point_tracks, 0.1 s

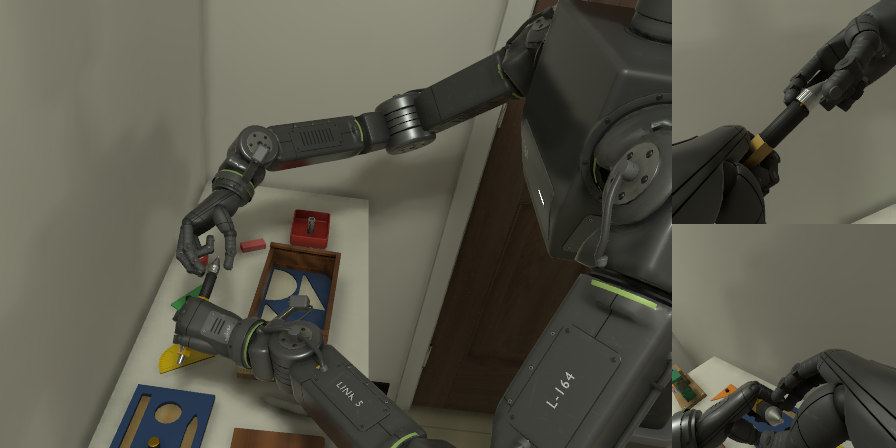R -172 57 801, 27 91 -31, -93 16 -33, 25, tips 12 20 104, 20 58 105, 5 58 105, -9 34 54, -18 33 48. L -211 136 813, -55 20 81, 75 54 38, 17, tips -11 -5 100, 17 -35 53, 4 -35 54, -8 -32 46, -18 -31 47. Base. Camera 1516, 12 -81 -57
0: (196.4, 187.8, 0.838)
1: (228.6, 260.9, 0.808)
2: (196.3, 266.8, 0.794)
3: (0.012, 0.020, 0.104)
4: (0.020, 0.058, 0.105)
5: (0.005, 0.058, 0.105)
6: (-0.009, 0.034, 0.054)
7: (-0.018, 0.033, 0.048)
10: (220.0, 312.9, 0.715)
11: (198.4, 324.6, 0.820)
12: (176.3, 312.3, 0.806)
13: (-0.011, -0.005, 0.100)
14: (0.017, -0.035, 0.053)
15: (0.004, -0.035, 0.054)
16: (-0.008, -0.032, 0.046)
17: (-0.018, -0.031, 0.047)
base: (0.000, 0.000, 0.000)

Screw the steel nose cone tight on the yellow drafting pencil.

0: (205.5, 179.2, 0.808)
1: (225.8, 262.3, 0.818)
2: (199.4, 264.7, 0.783)
6: (-0.009, 0.034, 0.055)
7: (-0.018, 0.033, 0.049)
10: (220.1, 312.9, 0.715)
11: (198.8, 324.8, 0.820)
12: (176.2, 312.2, 0.805)
14: (0.017, -0.036, 0.052)
15: (0.004, -0.036, 0.054)
16: (-0.009, -0.033, 0.047)
17: (-0.019, -0.034, 0.044)
